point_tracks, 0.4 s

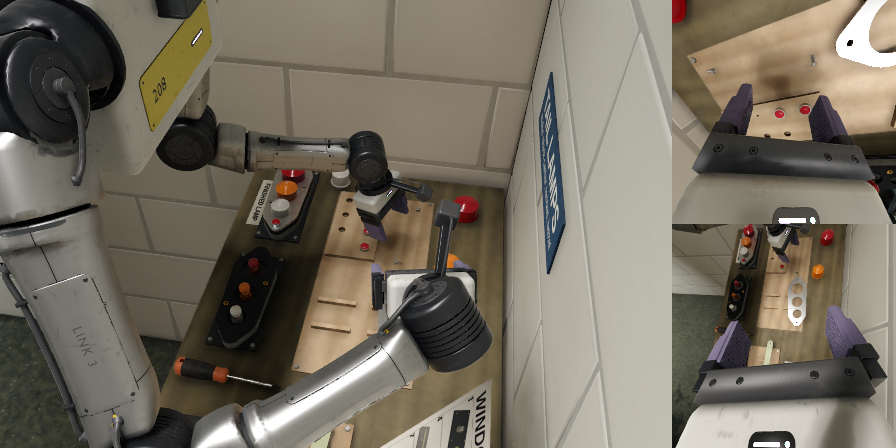R 104 69 832, -4 -18 98, 100 -4 3, 94. L 106 -8 1335, 29 68 68, -59 68 -44, 71. Camera 1010, -1 -72 -70
0: (434.9, 306.9, 0.714)
1: (372.1, 279.5, 0.830)
2: (461.7, 276.0, 0.834)
10: (372.7, 176.4, 1.254)
11: (374.9, 234.7, 1.316)
12: (399.5, 204.3, 1.355)

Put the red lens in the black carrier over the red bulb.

0: (435.2, 307.0, 0.714)
1: (372.4, 279.6, 0.830)
2: (462.0, 276.1, 0.834)
10: (407.1, 164.1, 1.286)
11: (418.2, 221.9, 1.340)
12: (429.0, 189.7, 1.392)
